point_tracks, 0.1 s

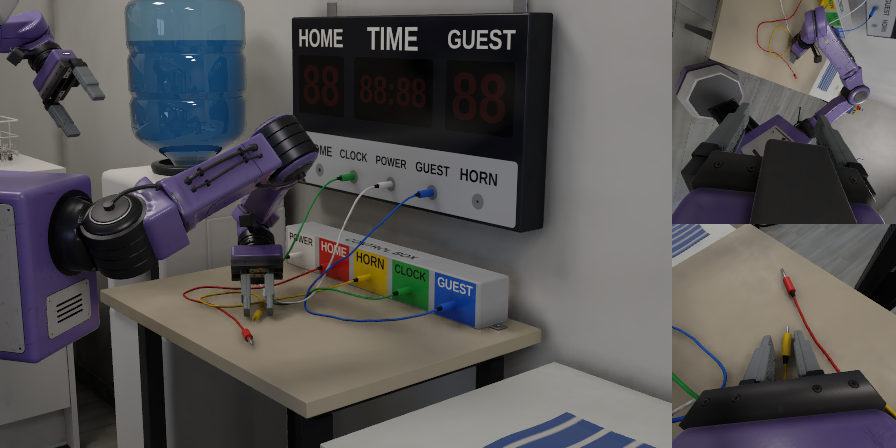R -139 148 1599, 8 79 -61, -99 2 -10, 30. L -482 -212 1709, 58 78 -24, 60 -61 -52, 94. Camera 1305, 0 -98 -21
0: (255.6, 251.6, 1.672)
1: (271.2, 305.6, 1.602)
2: (243.3, 306.5, 1.597)
10: (51.1, 65.6, 1.738)
11: (96.1, 91.6, 1.679)
12: (69.1, 131.6, 1.739)

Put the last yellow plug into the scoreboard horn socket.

0: (255.6, 252.1, 1.672)
1: (271.1, 306.2, 1.602)
2: (243.3, 307.1, 1.597)
10: (51.1, 65.6, 1.738)
11: (96.1, 91.6, 1.679)
12: (69.2, 131.6, 1.739)
